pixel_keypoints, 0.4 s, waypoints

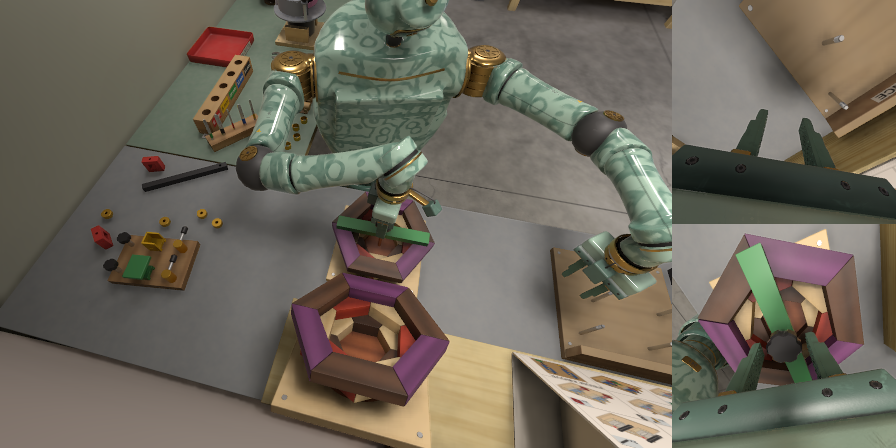R 112 -4 736, 1 49 87, -36 82 -46, 54. L 508 123 670, 0 50 86, 41 79 -46, 41. Base. Camera 790, -1 -50 -87

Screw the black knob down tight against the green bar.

R554451500542483493553511506 L784551500 B500500500
